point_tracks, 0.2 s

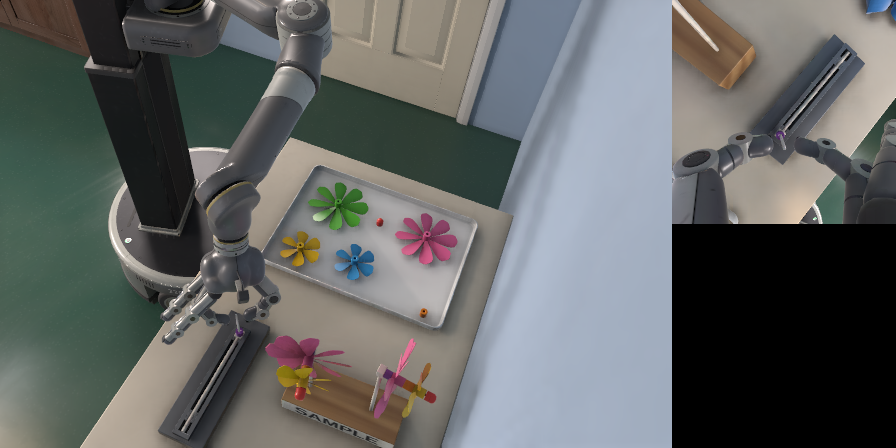R -188 183 1131, -4 82 57, -96 12 -25, 24, tips 0 -25 158, 30 125 157, 0 22 160, -30 125 157. Camera 1120, 5 -59 -80
0: (232.4, 270.3, 1.063)
1: (247.4, 317.6, 1.136)
2: (224.1, 321.3, 1.126)
3: (0.000, -0.025, 0.158)
4: (0.030, 0.125, 0.157)
5: (0.000, 0.022, 0.160)
6: (-0.030, 0.125, 0.157)

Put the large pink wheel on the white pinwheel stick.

0: (231.0, 261.7, 1.039)
1: (246.4, 310.4, 1.113)
2: (222.5, 314.1, 1.102)
